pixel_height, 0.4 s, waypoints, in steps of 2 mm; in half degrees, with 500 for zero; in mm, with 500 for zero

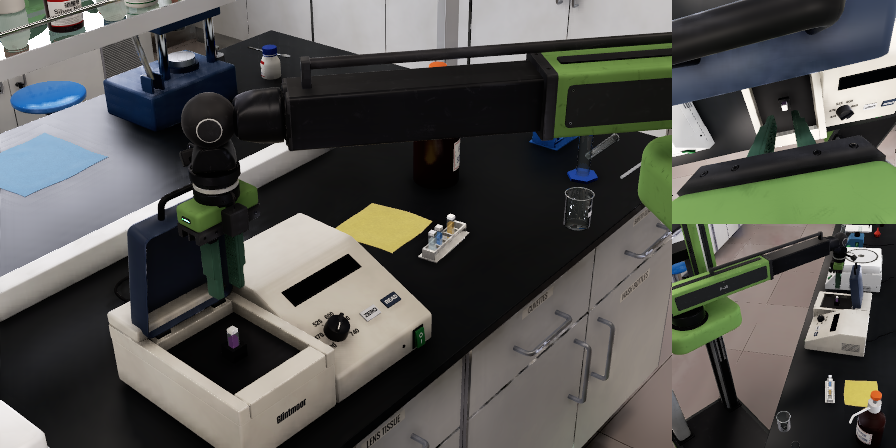R -185 784 1192, 0 100 0, 69 0 73, 28. Camera 1813, -2 50 87, 100 3 0

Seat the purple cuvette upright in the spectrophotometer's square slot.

R224276520
